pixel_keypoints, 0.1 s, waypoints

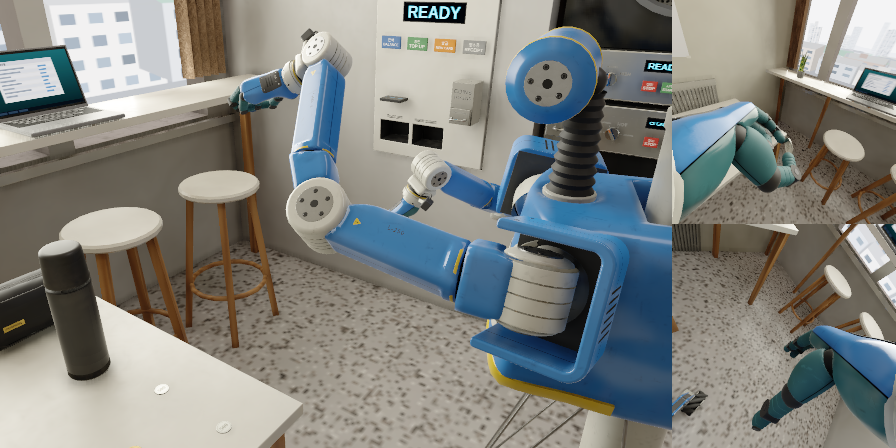R 155 67 1289, 20 92 34, -91 5 40, 96, tips 15 -12 123, 21 106 124, 4 106 125. L -175 -239 1097, -31 30 90, 91 -18 37, 10, tips 18 -29 107, 18 -64 108, 6 -45 66. Base. Camera 679, 0 -91 -42

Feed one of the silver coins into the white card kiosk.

R553472501584538500539540501 L427280501422328500411330502t500498499i501505498m500500499 B573407371
